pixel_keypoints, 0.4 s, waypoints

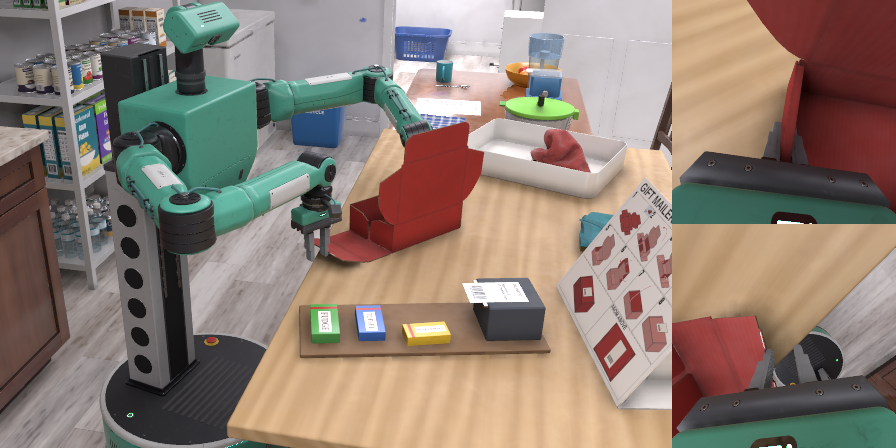R -43 67 1767, 1 90 44, -78 28 -56, 29. L 273 -33 2006, 29 96 3, -78 26 -57, 9. Base. Camera 838, 1 -91 -42

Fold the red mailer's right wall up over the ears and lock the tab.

R480443490503496500482516500 L588417501599483501605480499 B500500500
